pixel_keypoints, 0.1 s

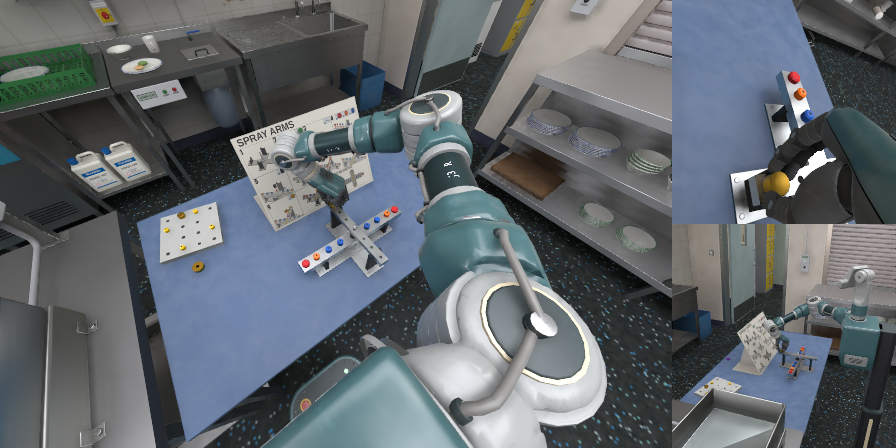R -11 -73 710, 0 58 82, 100 4 -3, 16, tips 16 31 124, 24 61 126, 7 63 125, -10 42 56, -22 42 51. Base. Head -35 54. Camera 653, 0 -58 -82

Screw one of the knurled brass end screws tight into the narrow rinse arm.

R495421499493463503498467496t499511497i499495498m500494498r500500500l500500500 B500500500
